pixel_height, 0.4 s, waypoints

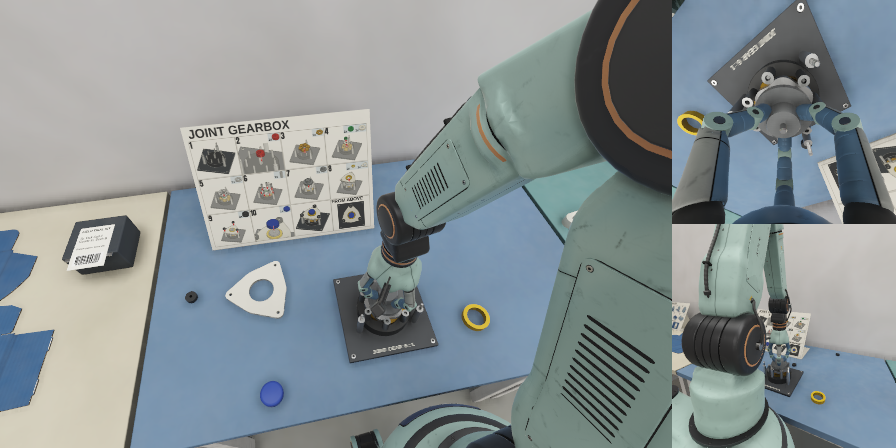R 103 601 278, 0 100 0, -59 0 81, 33, tips 0 -25 147, 20 12 146, -21 13 147. Base. Camera 700, 0 80 60, 100 0 0

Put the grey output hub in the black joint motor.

R386293090500500500486t500511496i487494495m514491494 B500500500
